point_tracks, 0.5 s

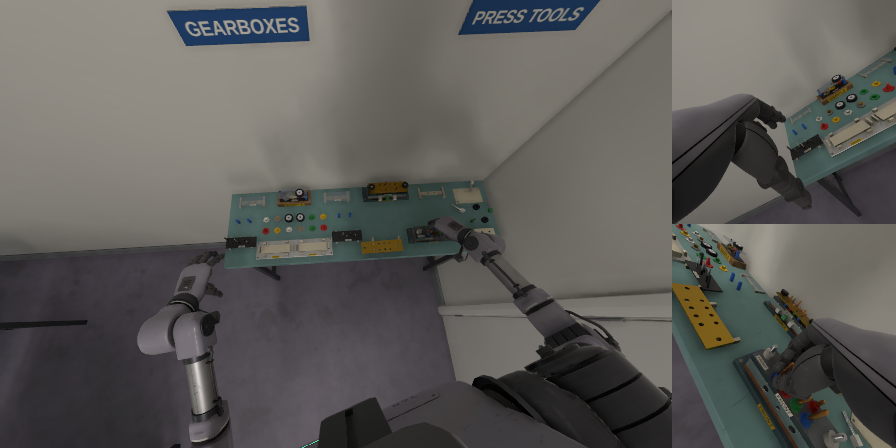R 378 38 909, -14 26 96, -55 -82 14, 4, tips 15 37 124, 21 55 124, 5 56 126, -12 43 56, -28 40 51. L -354 154 693, 1 14 99, 10 98 -14, 96, tips 15 12 123, 26 -105 124, 5 -106 125, -16 -106 122, -40 -102 103. Base. Camera 933, 0 -36 -93
0: (448.5, 225.0, 0.795)
1: (431.9, 235.0, 0.908)
2: (428.2, 230.1, 0.911)
3: (0.015, 0.037, 0.124)
4: (0.021, 0.055, 0.124)
5: (0.005, 0.056, 0.126)
6: (-0.012, 0.043, 0.056)
7: (-0.028, 0.040, 0.051)
10: (193.2, 277.6, 0.574)
11: (218.6, 293.5, 0.684)
12: (217.5, 254.6, 0.701)
13: (0.015, 0.012, 0.123)
14: (0.026, -0.105, 0.124)
15: (0.005, -0.106, 0.125)
16: (-0.016, -0.106, 0.122)
17: (-0.040, -0.102, 0.103)
base: (0.000, 0.000, 0.000)

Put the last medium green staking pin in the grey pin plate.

0: (448.5, 224.9, 0.794)
1: (432.8, 236.2, 0.906)
2: (427.3, 228.7, 0.911)
3: (0.015, 0.032, 0.124)
4: (0.022, 0.062, 0.125)
5: (0.005, 0.062, 0.126)
6: (-0.012, 0.041, 0.063)
7: (-0.027, 0.038, 0.057)
10: (193.3, 277.6, 0.574)
11: (218.6, 293.5, 0.685)
12: (217.5, 254.6, 0.701)
